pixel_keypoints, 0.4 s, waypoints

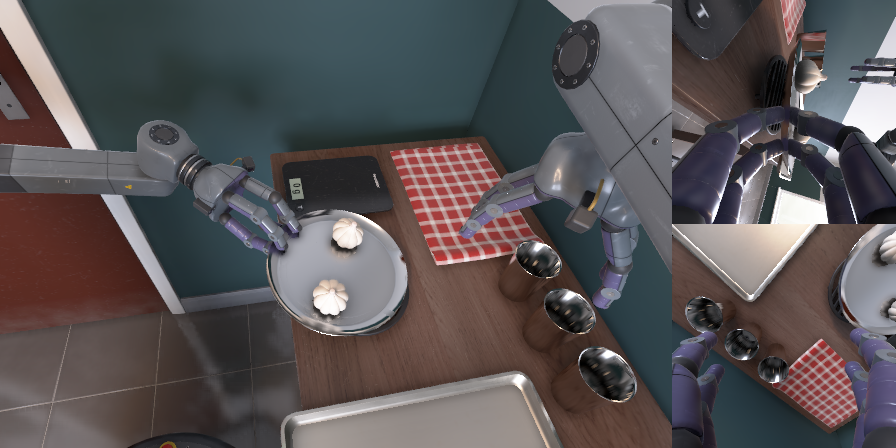R 263 33 512, -6 62 78, -83 -47 31, 151, tips 22 -87 176, 22 87 176, -22 87 176, -22 -87 176. L -89 21 688, 82 58 -2, 31 -47 -82, 0, tips 22 9 176, 22 -7 174, -22 -7 174, -22 9 176. Camera 1478, 6 -62 -78

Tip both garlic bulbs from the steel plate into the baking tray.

R751440500 L409488458459560439457566441t500470481i500537477m500536477r500459471
